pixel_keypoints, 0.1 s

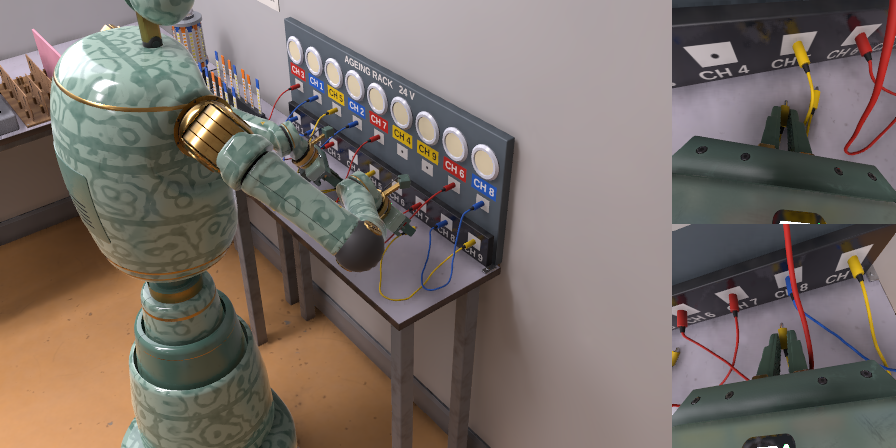R 166 11 1776, 58 37 72, 54 49 -69, 11. L 14 -103 1998, 68 52 52, 15 59 -79, 11. Base. Camera 1149, -5 -80 -60

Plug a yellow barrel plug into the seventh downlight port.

R534447491560475490565480494 L466394491498434497496428492 B500500500
